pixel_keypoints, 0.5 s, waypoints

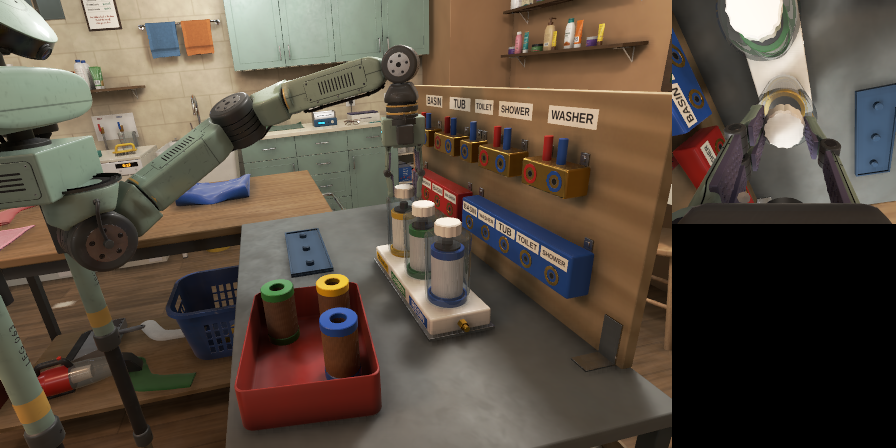R 146 -79 859, 8 93 35, -100 7 6, 42. Base. Camera 435, -9 -93 -35

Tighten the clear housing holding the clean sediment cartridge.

R565359499579444490554443508 B500500500
